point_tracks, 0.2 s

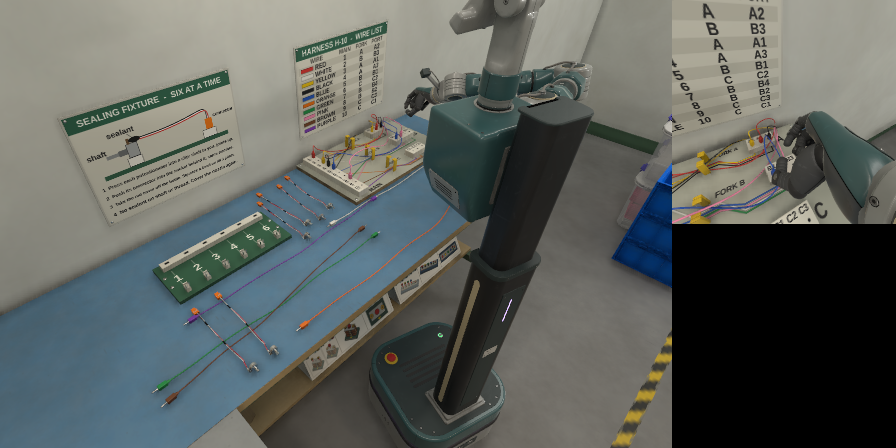R 247 -399 1479, -59 56 58, 0 -72 70, 8, tips 17 30 106, 18 64 108, 6 43 74, -10 40 66, -21 40 59. Base. Camera 1608, -1 -76 -65
0: (428.5, 85.3, 1.409)
1: (404.8, 113.0, 1.469)
2: (403.9, 108.7, 1.489)
3: (0.017, 0.030, 0.106)
4: (0.018, 0.064, 0.108)
5: (0.006, 0.043, 0.074)
6: (-0.010, 0.040, 0.066)
7: (-0.021, 0.040, 0.059)
base: (0.000, 0.000, 0.000)

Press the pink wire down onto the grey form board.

0: (417.3, 84.3, 1.393)
1: (399.1, 115.7, 1.457)
2: (396.9, 111.3, 1.476)
3: (0.018, 0.030, 0.106)
4: (0.017, 0.064, 0.108)
6: (-0.010, 0.041, 0.066)
7: (-0.021, 0.039, 0.060)
